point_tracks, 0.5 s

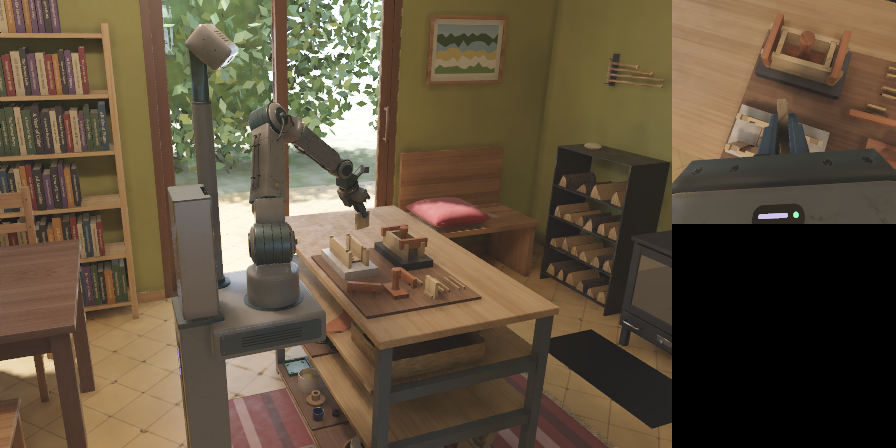R 96 -37 2119, 37 69 63, 69 25 -68, 11. Base. Camera 863, 1 -95 -32
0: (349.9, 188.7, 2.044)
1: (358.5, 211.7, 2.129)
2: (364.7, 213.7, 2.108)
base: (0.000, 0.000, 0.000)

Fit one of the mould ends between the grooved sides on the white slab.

0: (330.3, 191.4, 2.112)
1: (344.3, 215.3, 2.180)
2: (346.6, 216.9, 2.163)
